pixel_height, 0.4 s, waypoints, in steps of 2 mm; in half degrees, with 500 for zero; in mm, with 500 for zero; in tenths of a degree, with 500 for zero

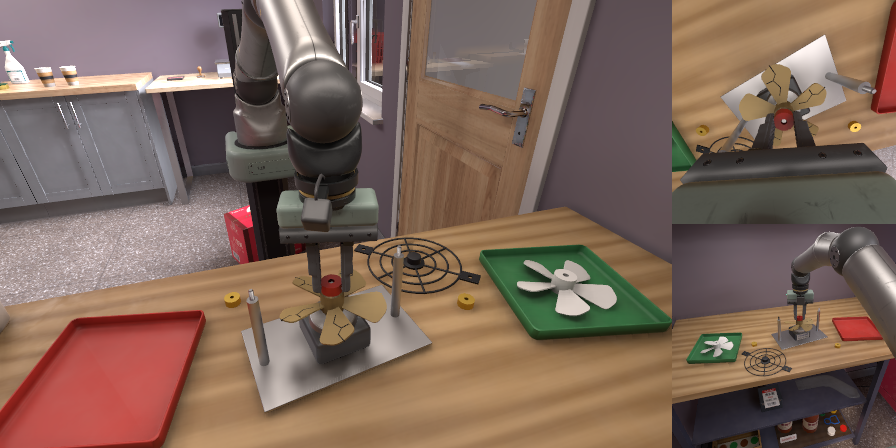R -16 298 367, 0 100 0, -100 0 -1, 26. Base. Camera 1258, -2 50 86, 100 3 0

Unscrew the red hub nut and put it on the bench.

R330280480500390500474
